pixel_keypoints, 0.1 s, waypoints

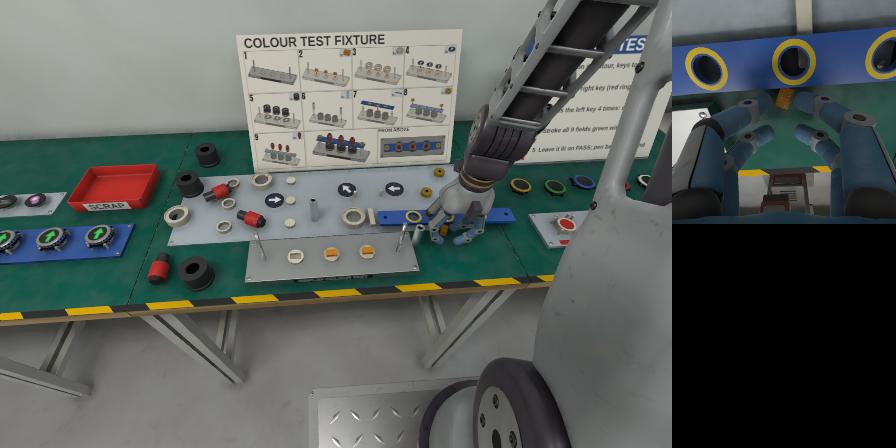R 243 18 656, -4 63 78, 100 4 2, 20, tips 18 -18 147, 18 18 146, -18 18 146, -18 -19 146. Base. Head -4 51. Camera 546, 0 -63 -78

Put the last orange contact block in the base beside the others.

R629456508599513507620515507i500500500m500501500r500499500 B500500500 E501500
